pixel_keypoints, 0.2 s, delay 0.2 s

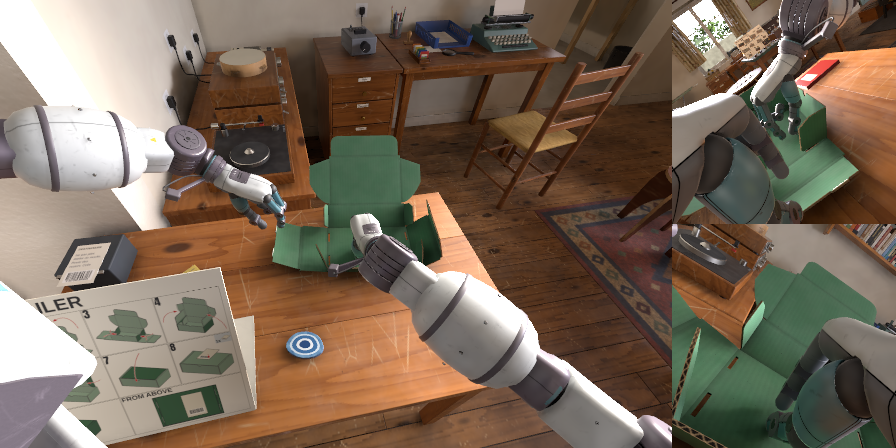R 61 60 792, -3 42 91, -5 -91 42, 0, tips 25 45 153, 24 72 155, 8 54 93. L -165 -4 752, 26 66 70, -96 9 27, 15, tips 21 -33 153, 23 -82 155, 9 -55 93. Base. Head 29 48. Camera 1439, 0 -66 -75

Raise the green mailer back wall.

R526513518522551509521527522t492473504i500500499m500500501 L412443504430497502439495505t500500500i500500500 B500500500 E499499
